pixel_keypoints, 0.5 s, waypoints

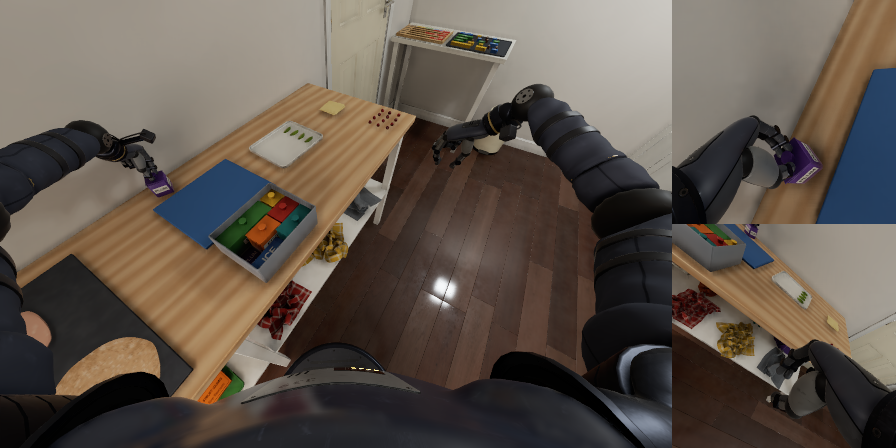R 332 -188 677, -1 58 81, -85 -44 30, 26, tips 15 26 124, 23 67 126, 7 68 125, -10 41 66, -22 39 59. L -592 -158 717, -6 60 80, 40 75 -53, 14, tips 15 -35 124, 24 -64 125, 6 -63 125, -10 -42 56, -22 -41 51. Base. Camera 572, 0 -57 -82

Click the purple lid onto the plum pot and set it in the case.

R627350497614409501601402497t500499501i500500500m500500500r500500500l501500499 L286378497314430507315424496t501493498i499504499m500504498r501500500l501500501 B500500500
